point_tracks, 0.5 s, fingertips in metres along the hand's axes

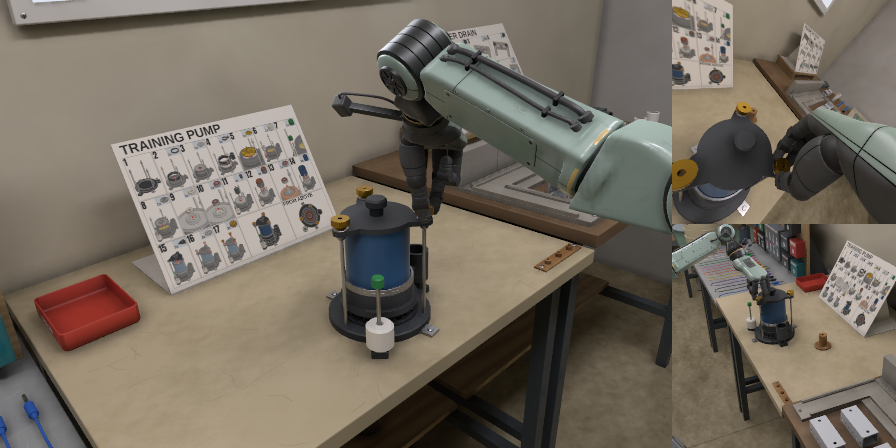R 131 -27 820, 5 91 41, 39 -40 83, 15, tips 13 39 148, 32 71 149, 7 75 150, -13 52 67. Base. Camera 516, -6 -91 -40
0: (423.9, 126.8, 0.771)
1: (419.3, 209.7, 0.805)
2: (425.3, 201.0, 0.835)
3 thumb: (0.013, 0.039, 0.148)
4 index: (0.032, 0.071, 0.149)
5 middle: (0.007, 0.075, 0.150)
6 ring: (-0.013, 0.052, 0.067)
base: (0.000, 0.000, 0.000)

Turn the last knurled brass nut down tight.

0: (424.9, 126.3, 0.773)
1: (420.5, 209.4, 0.806)
2: (426.9, 200.4, 0.837)
3 thumb: (0.013, 0.037, 0.147)
4 index: (0.032, 0.072, 0.149)
5 middle: (0.007, 0.076, 0.150)
